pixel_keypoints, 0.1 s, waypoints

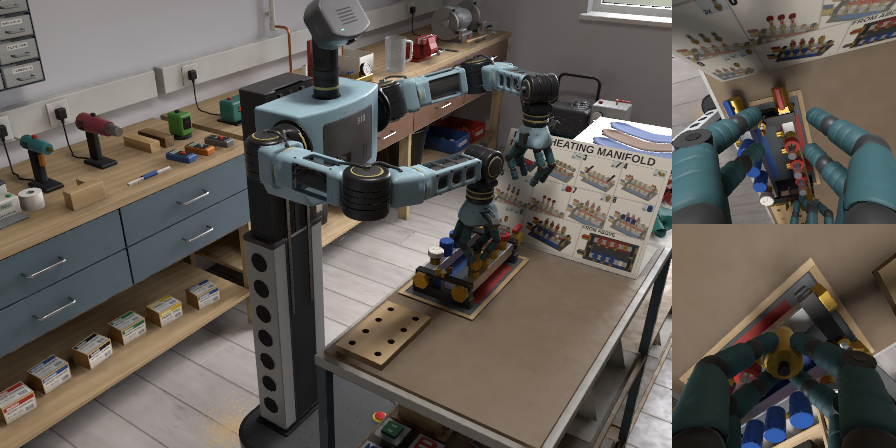R 317 65 1515, 2 89 46, -97 12 -19, 9, tips 19 -12 130, 19 13 130, -19 12 130, -19 -11 130. L 477 -119 1644, 2 89 46, 62 35 -70, 37, tips 19 27 131, 19 -27 131, -19 -26 131, -19 27 131. Base. Camera 889, -2 -89 -46

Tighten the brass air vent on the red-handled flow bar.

R641470500641542495632539504t500507498i500487494m500489495r500513494 L696358500699431501682423498i500500500m500500500r500500500 B500500500
